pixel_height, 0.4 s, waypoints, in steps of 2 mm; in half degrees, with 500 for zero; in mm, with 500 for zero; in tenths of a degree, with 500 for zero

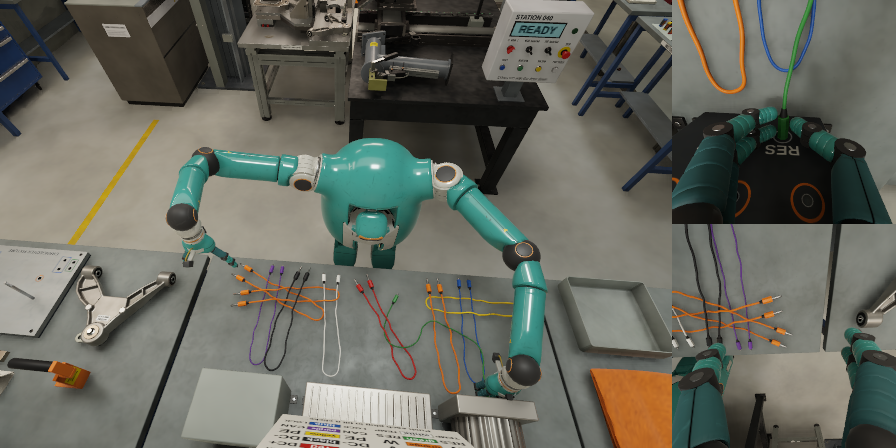R -396 889 513, 0 100 1, -100 0 8, 126, tips 0 -75 146, 12 74 147, -12 74 147. L 451 1082 167, -1 100 -9, 100 1 -9, 14, tips 0 15 145, 12 -15 146, -12 -16 147. Base. Camera 1972, 0 80 60, 100 0 0

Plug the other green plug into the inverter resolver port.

R210261542t500500500i500500500m500500500 L478367468500521500508t500504501i500497500m500497500 B500500500
